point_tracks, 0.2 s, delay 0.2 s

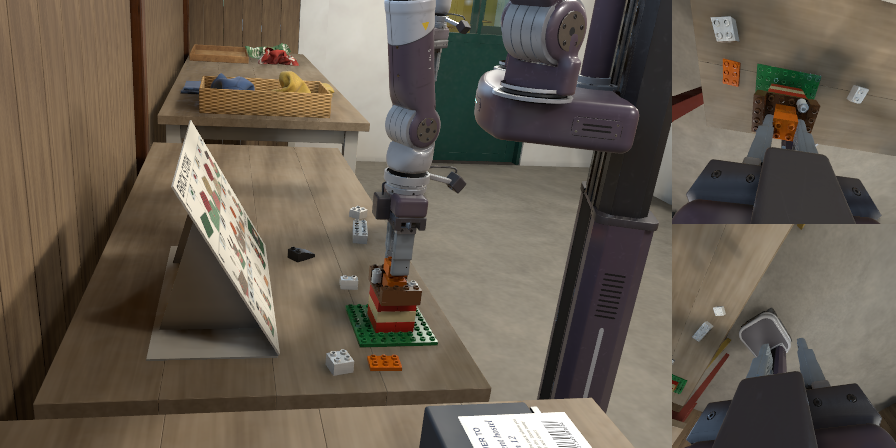R 234 -376 1627, -7 93 35, 54 -26 80, 37. L 98 62 1021, -7 93 35, -16 -36 92, 30. Base. Camera 525, 7 -93 -35
0: (432.4, 27.3, 1.584)
1: (421.5, 77.0, 1.604)
2: (431.1, 75.3, 1.650)
10: (404.1, 190.3, 0.979)
11: (392.1, 255.1, 1.044)
12: (400.0, 268.1, 0.998)
base: (0.000, 0.000, 0.000)

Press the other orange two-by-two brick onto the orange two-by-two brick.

0: (432.3, 27.3, 1.585)
1: (421.4, 77.0, 1.604)
2: (431.0, 75.3, 1.650)
10: (403.9, 194.1, 0.981)
11: (394.1, 262.3, 1.032)
12: (397.2, 267.5, 1.014)
